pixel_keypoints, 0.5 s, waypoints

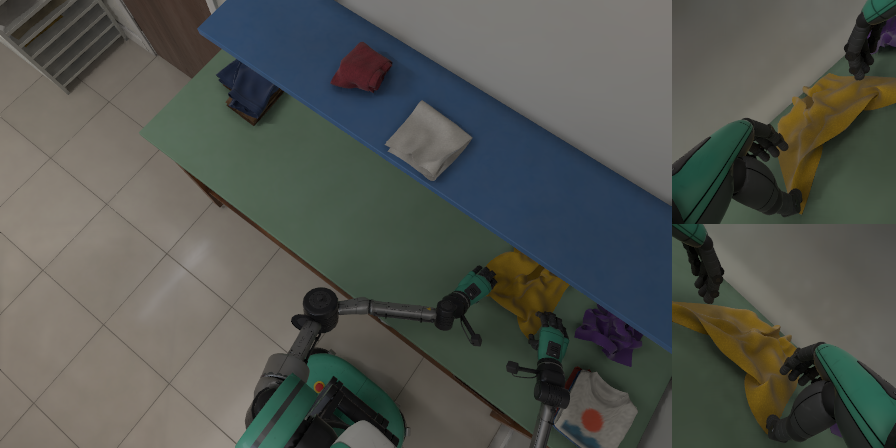R 591 306 1150, 15 -10 98, 34 -93 -15, 54, tips 13 16 124, 21 85 125, 4 84 125, -13 85 122, -27 87 109. L 436 192 1183, 32 3 95, -73 64 23, 52, tips 14 -17 124, 21 -85 126, 4 -84 126, -13 -85 122, -28 -87 109. Base. Camera 1219, 0 -27 -96

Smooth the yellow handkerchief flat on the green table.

R701691506679690507693645504t509473497i500500500m500500500r500500500l500500500 L629614507616619508640591506t500523497i500500500m500500500r500500500l500500500 B500500500
